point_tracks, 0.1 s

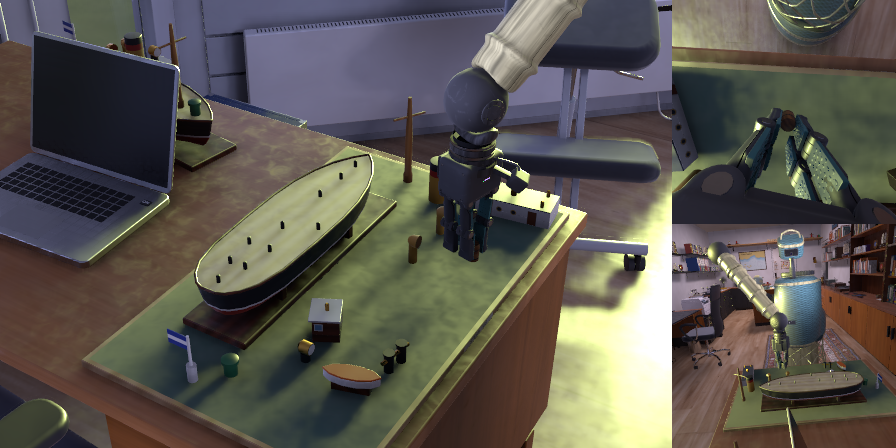R 191 23 1469, 1 82 57, -72 40 -56, 17. Camera 1657, -2 -83 -56
0: (469.7, 169.3, 1.400)
1: (472.7, 233.5, 1.479)
2: (456.3, 243.9, 1.458)

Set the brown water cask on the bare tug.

0: (443.3, 152.2, 1.385)
1: (444.0, 220.3, 1.459)
2: (435.7, 226.4, 1.446)
